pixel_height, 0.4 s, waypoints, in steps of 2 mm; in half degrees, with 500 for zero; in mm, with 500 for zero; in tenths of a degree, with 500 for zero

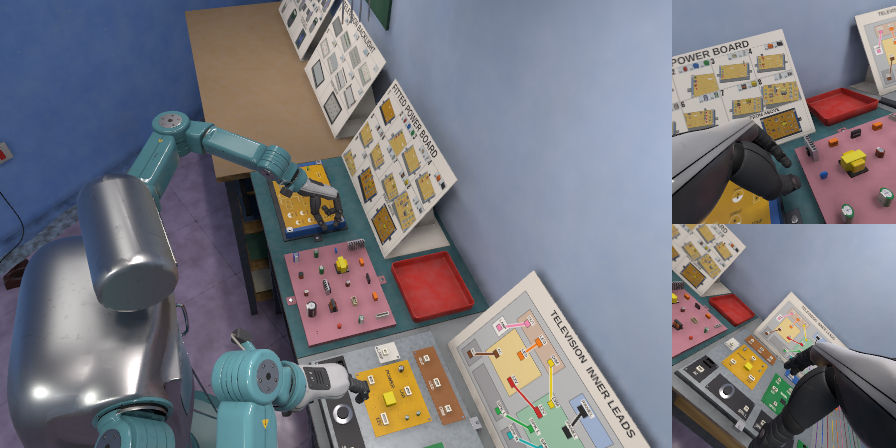R 5 796 296, 0 100 0, 96 0 28, 96, tips 15 -12 123, 21 106 124, 4 106 125. L 16 994 841, 20 89 -41, -93 4 -37, 6, tips 15 -32 125, 16 -62 125, 6 -44 74. Base. Camera 1916, 3 76 65, 100 -3 0

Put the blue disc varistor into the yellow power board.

R322400560 L331230460494500499499t499500500i500500500m500500500 B499500500
